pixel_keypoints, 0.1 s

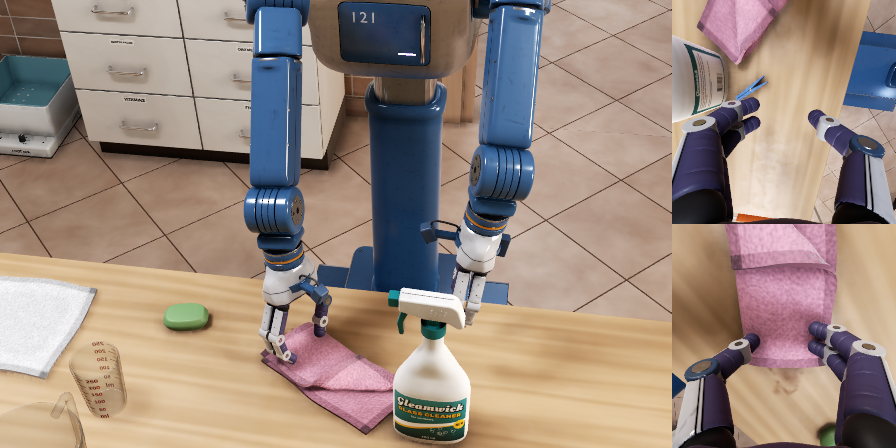R -52 181 1457, 15 86 49, -70 45 -56, 54, tips 0 -36 146, 12 35 147, -12 35 147. L 179 112 1380, -17 76 62, 12 -61 78, 53, tips 0 36 145, 12 -35 147, -12 -35 146. Camera 1113, -5 -75 -66

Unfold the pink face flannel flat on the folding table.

R446576502476652504443692500t500500500i500500500m500501500 L641521500620586501619639499t500501500i500500500m500500500
